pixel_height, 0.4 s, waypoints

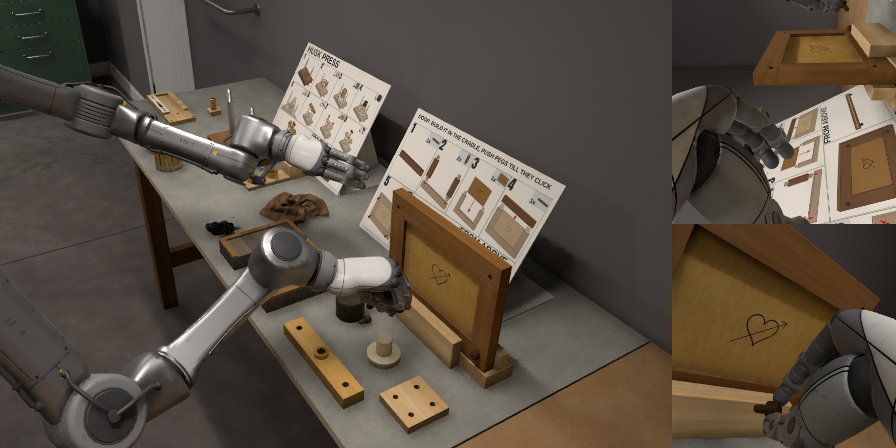R 104 685 830, 48 87 11, 88 -47 -5, 2, tips 16 38 134, 17 64 135, 7 49 68, -11 46 61. L 36 617 1158, 87 46 17, -36 37 86, 54, tips 13 -16 134, 25 -85 135, 6 -86 135, -11 -87 131. Base. Camera 791, 0 53 85, 100 0 0

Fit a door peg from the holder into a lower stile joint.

R383288102542537498498t501511497i502489496m500500500r500500500 L352178174500500500501t500500500i500500500m500500500r500500500 B500500500
